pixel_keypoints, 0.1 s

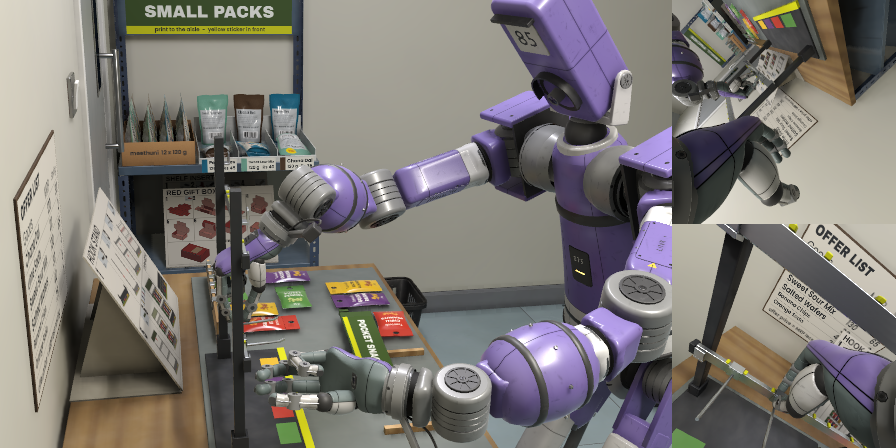R -156 143 1357, -6 95 31, -98 0 -18, 1, tips 16 36 125, 16 59 126, 6 45 63, -10 43 55. L -75 198 1013, -93 -2 -37, 36 20 -91, 40, tips 15 -19 125, 24 -74 125, 7 -74 125, -10 -40 66. Base. Camera 757, 2 -95 -31

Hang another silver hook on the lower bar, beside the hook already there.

R404526500410632500393632500t500498499i500502499m500500500r500499501 L528738500445762498428732502t499500500i500500500m500500500r500500500 B500500500
